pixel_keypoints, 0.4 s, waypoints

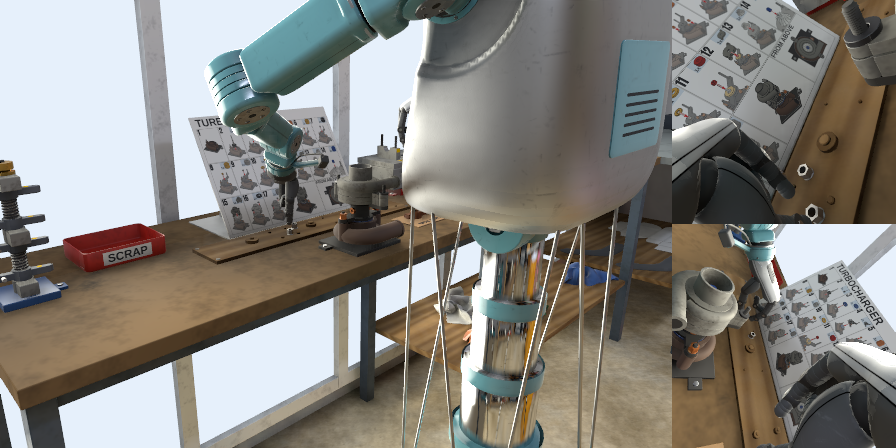R 191 -198 1324, 0 95 30, -100 0 2, 17, tips 15 25 124, 16 69 126, 6 44 74. L -108 -18 1252, 0 95 30, 14 29 -95, 9, tips 15 -29 124, 15 -63 125, 6 -44 74. Base. Camera 406, 0 -95 -30

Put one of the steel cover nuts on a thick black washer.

R579301500586377500568377500t500500500i500500500m500500500 L452427506454507504453499509t500500500i499499500m500500499 B500500500
